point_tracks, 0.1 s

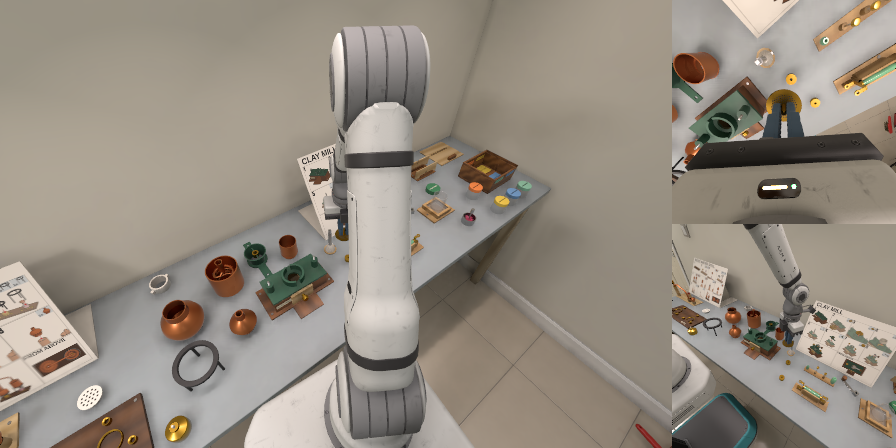R 24 18 843, 0 68 73, 99 -8 7, 8. Base. Camera 789, 0 -69 -73
0: (343.9, 199.0, 0.755)
1: (338.4, 229.6, 0.842)
2: (347.8, 228.8, 0.844)
base: (0.000, 0.000, 0.000)

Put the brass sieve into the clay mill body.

0: (325.2, 204.4, 0.731)
1: (322.6, 235.4, 0.818)
2: (329.8, 234.8, 0.819)
